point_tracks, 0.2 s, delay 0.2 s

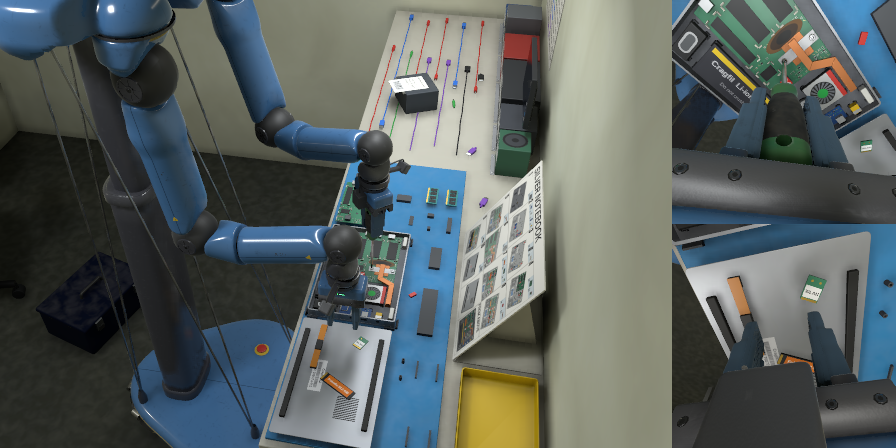R 16 204 1485, 1 74 67, 98 13 -16, 44. L 85 4 1619, 1 74 67, 45 60 -66, 33. Base. Camera 1259, -1 -74 -67
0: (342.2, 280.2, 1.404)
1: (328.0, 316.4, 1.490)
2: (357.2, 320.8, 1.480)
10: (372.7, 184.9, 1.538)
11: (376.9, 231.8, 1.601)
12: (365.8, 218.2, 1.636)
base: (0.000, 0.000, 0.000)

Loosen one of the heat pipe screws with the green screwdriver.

0: (342.3, 280.3, 1.405)
1: (328.0, 316.5, 1.490)
2: (357.2, 320.9, 1.480)
10: (373.3, 186.0, 1.539)
11: (381.3, 227.1, 1.616)
12: (362.5, 225.0, 1.622)
